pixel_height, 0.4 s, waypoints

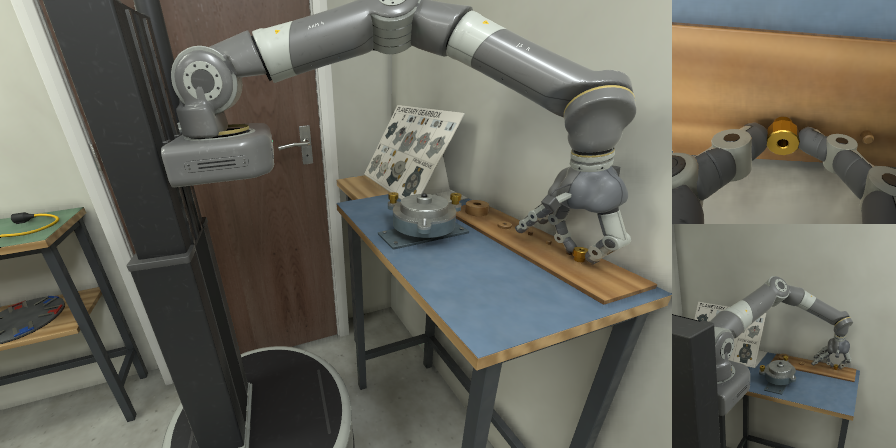R 467 342 569, 18 98 6, -31 0 95, 22, tips 0 -24 175, 30 118 163, 0 21 177, -30 116 164. Camera 372, -3 41 91, 100 7 0

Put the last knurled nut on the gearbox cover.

R583228070500500500485t500507498i500487509m500490497r500487509
